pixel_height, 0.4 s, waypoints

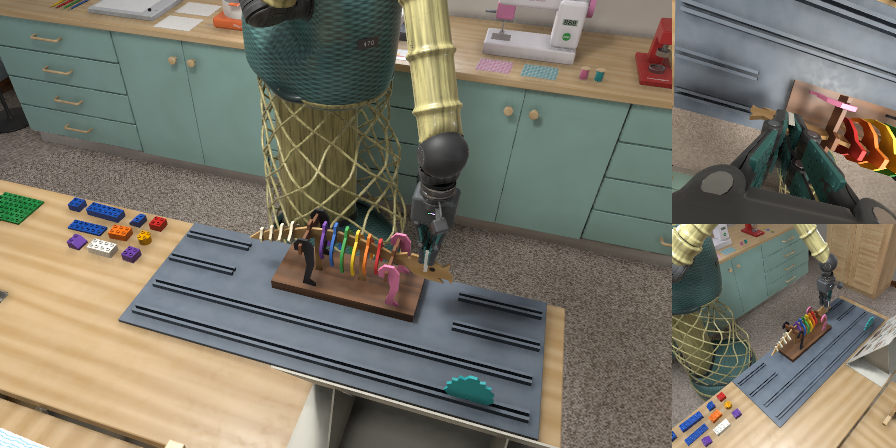R 181 773 805, 0 100 0, -95 0 32, 5. Base. Camera 935, 0 66 75, 100 1 0

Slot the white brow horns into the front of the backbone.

R428249161500500500515
